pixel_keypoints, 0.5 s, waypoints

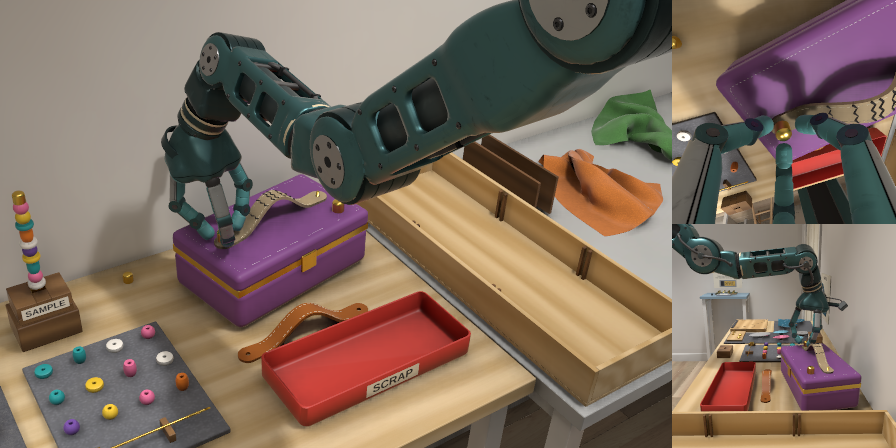R -153 6 1123, 16 84 52, 97 -4 -24, 27, tips 0 -22 152, 19 11 153, -19 11 152. Base. Camera 754, 3 -83 -56

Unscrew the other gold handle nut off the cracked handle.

R366390499373508499401506501t500504501i496497500m503498501 B500500500
